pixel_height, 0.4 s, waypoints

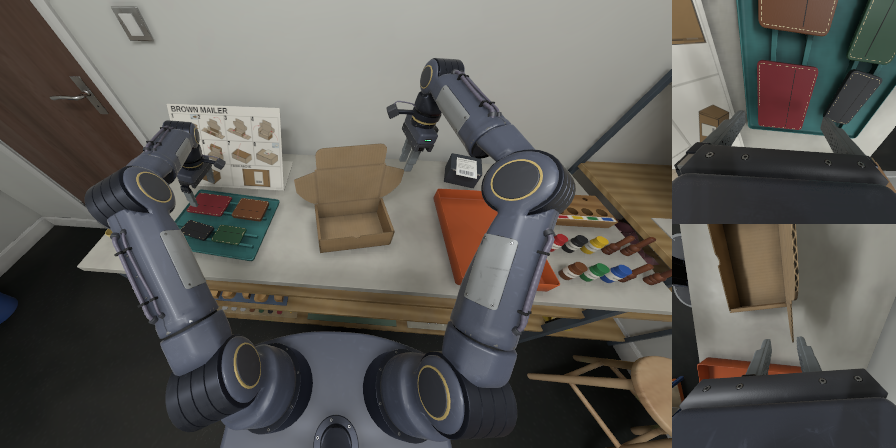R 208 416 550, -10 99 -1, -12 0 99, 36. L -470 556 574, -21 98 3, -14 0 -99, 110. Base. Camera 648, 0 79 61, 100 0 0

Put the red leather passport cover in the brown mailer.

R405161231 L208201031501504500500 B500500500
